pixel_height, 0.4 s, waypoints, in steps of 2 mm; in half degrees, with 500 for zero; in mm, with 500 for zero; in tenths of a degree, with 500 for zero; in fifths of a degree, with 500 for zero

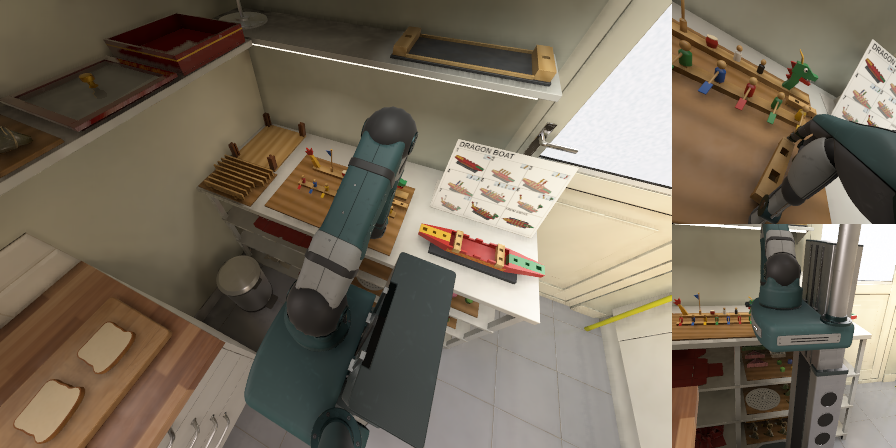R 154 822 540, -13 98 11, 66 0 75, 72, tips 15 -12 123, 15 106 124, 7 43 75. Base. Head -65 55. Camera 1670, 0 82 57, 100 0 0

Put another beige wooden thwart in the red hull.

R372230424500499500499t500500500i500500500m500500500 B501500500
